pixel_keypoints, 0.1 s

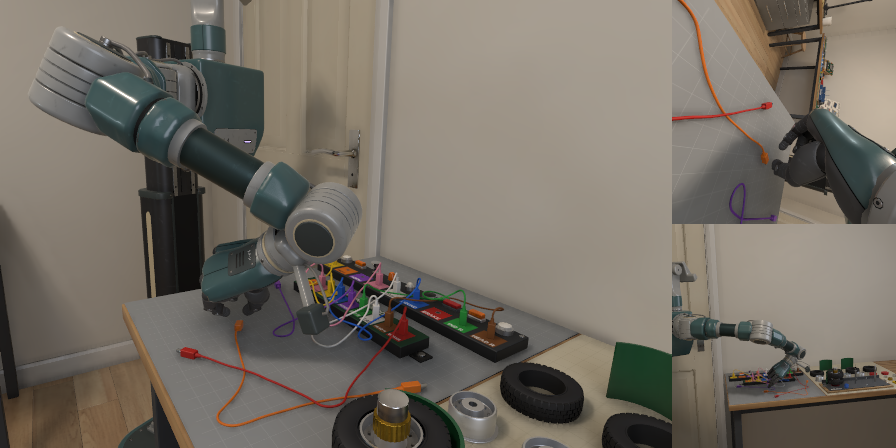R -141 120 594, -14 56 82, -98 2 -18, 7, tips 15 31 124, 16 62 125, 6 44 74, -10 40 66, -22 39 59. Base. Camera 293, 3 -98 -21

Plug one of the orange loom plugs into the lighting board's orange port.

R387577494408630498391630503t500500500i500500500m500500500r500500500l501501499 B500500500
